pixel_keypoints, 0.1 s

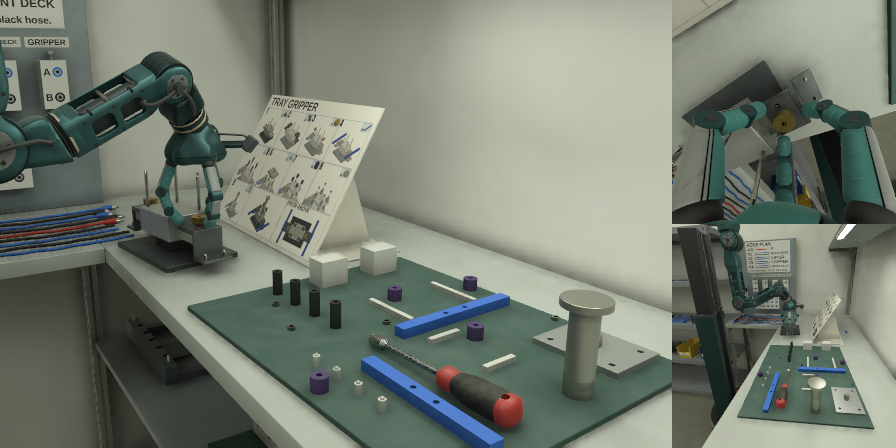R -232 -14 1114, 0 97 26, -35 24 -91, 49, tips 0 -33 152, 28 16 152, -28 16 152. Base. Camera 361, 0 -97 -26

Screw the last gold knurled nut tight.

R362380500378477504353493495t500495500i505503500m495503500 B500500500
